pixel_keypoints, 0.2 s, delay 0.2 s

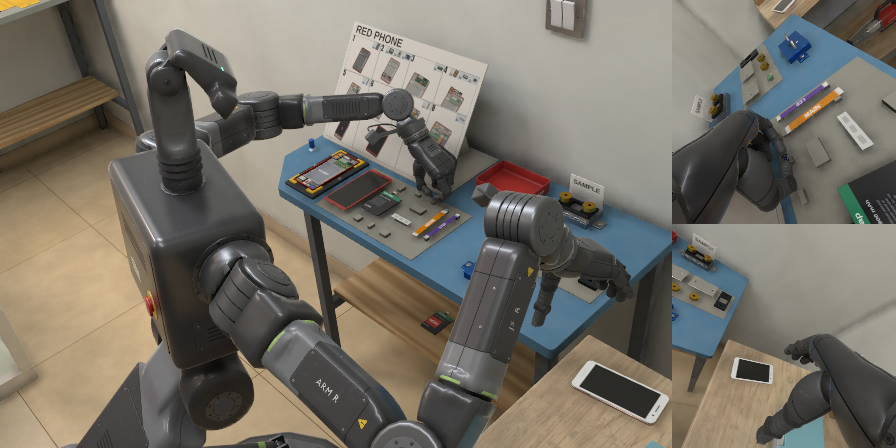R 327 107 1033, 12 79 60, 88 -36 30, 96, tips 15 -12 123, 21 106 124, 4 106 125, -13 107 122, -28 104 102. L 216 -56 1654, 12 79 60, -67 -38 64, 2, tips 18 -33 106, 19 -58 108, 7 -43 68, -10 -40 61, -21 -40 55. Base. Camera 993, -12 -79 -60

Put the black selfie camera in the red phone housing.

R741513500701639500766590500 L594386496593453495599457497t500497498i501504498m500500496r499499497l500499497 B500500500
